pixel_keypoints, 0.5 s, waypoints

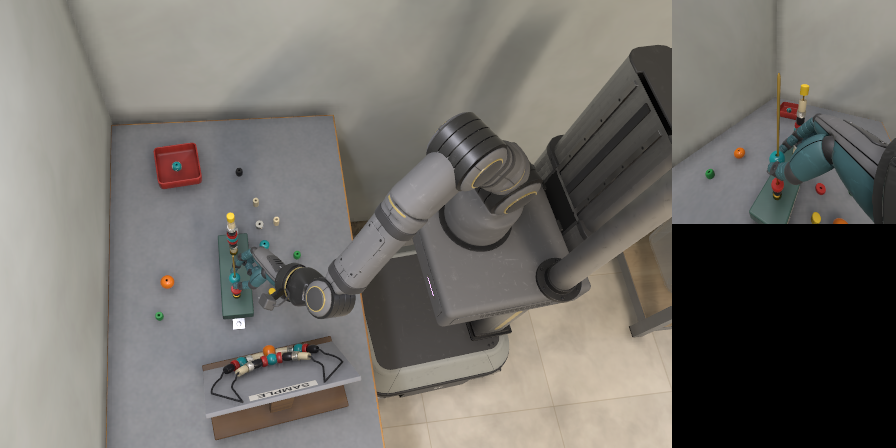R -179 96 1121, -73 41 54, -22 -90 38, 6, tips 12 27 105, 13 54 105, 6 38 53. Base. Camera 1959, 11 -42 -90

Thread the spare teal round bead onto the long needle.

R445555542403598541400584539t502510497i501490498m500500500 B500500500
